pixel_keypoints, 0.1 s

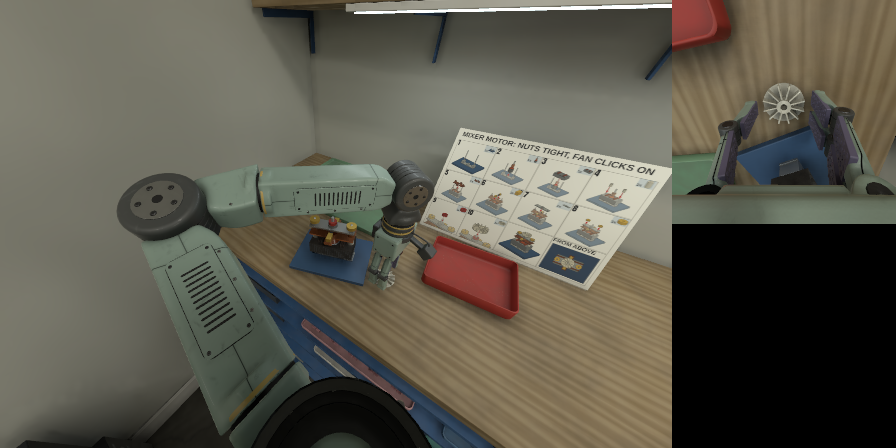R 124 114 554, 0 74 67, -67 50 -55, 62. Base. Head 3 42. Camera 1350, 0 -74 -67

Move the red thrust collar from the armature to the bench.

R558511487555555475543574505 B500500500
